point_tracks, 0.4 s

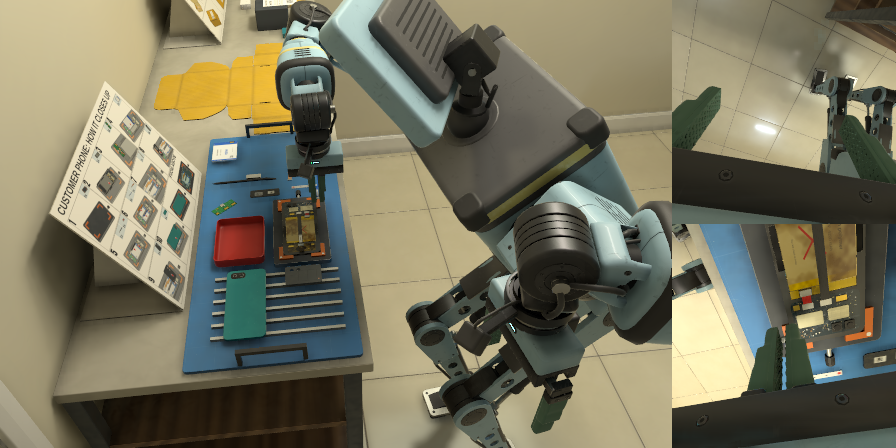R -39 -61 1223, 4 72 70, -100 9 -3, 6. L 210 178 674, 4 73 68, -27 -65 72, 110. Base. Camera 1662, -4 -73 -68
0: (312.9, 148.6, 1.139)
1: (322.8, 193.7, 1.223)
2: (310.8, 194.8, 1.222)
10: (534.7, 310.9, 0.592)
11: (489.3, 332.2, 0.720)
12: (544.0, 425.7, 0.627)
base: (0.000, 0.000, 0.000)

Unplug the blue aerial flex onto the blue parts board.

0: (316.9, 135.0, 1.193)
1: (325.0, 179.2, 1.277)
2: (315.8, 180.0, 1.277)
10: (534.5, 310.8, 0.592)
11: (489.3, 332.3, 0.720)
12: (544.0, 425.7, 0.627)
